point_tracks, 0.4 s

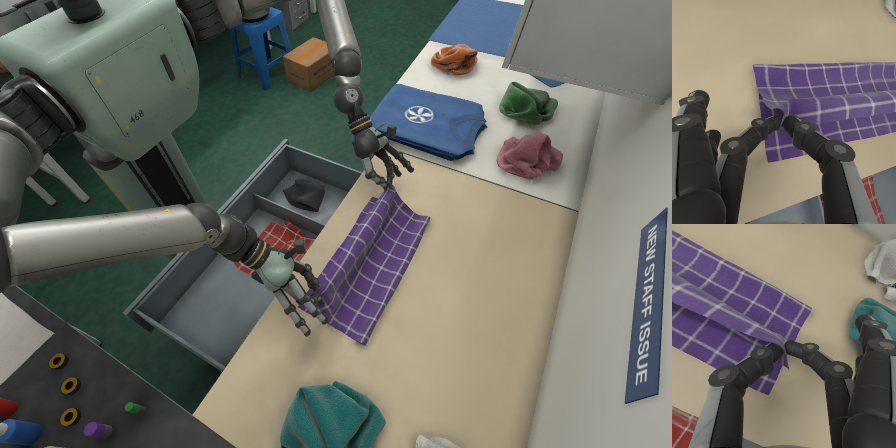R -42 149 777, 72 56 41, -3 62 -78, 0, tips 0 -9 144, 23 78 145, 0 8 145, -23 86 142. L 134 -114 956, 43 88 20, -70 47 -54, 0, tips 0 8 146, 23 -81 144, 0 -7 148, -23 -78 145. Base. Camera 1592, -4 -59 -81
0: (271.6, 263.4, 0.727)
1: (315.8, 288.0, 0.785)
2: (315.1, 295.2, 0.769)
3: (0.000, -0.009, 0.144)
4: (0.023, 0.078, 0.145)
5: (0.000, 0.008, 0.145)
6: (-0.023, 0.086, 0.142)
10: (366.3, 138.9, 0.932)
11: (382.7, 182.0, 0.951)
12: (387.4, 179.0, 0.961)
13: (0.000, 0.008, 0.146)
14: (0.023, -0.081, 0.144)
15: (0.000, -0.007, 0.148)
16: (-0.023, -0.078, 0.145)
base: (0.000, 0.000, 0.000)

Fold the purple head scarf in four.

0: (266.3, 263.5, 0.750)
1: (309.5, 288.1, 0.807)
2: (308.5, 295.1, 0.791)
3: (0.000, 0.011, 0.133)
5: (0.000, -0.023, 0.125)
10: (359.8, 142.3, 0.955)
11: (375.7, 184.5, 0.974)
12: (380.5, 181.5, 0.984)
13: (0.000, -0.019, 0.130)
15: (0.000, 0.032, 0.121)
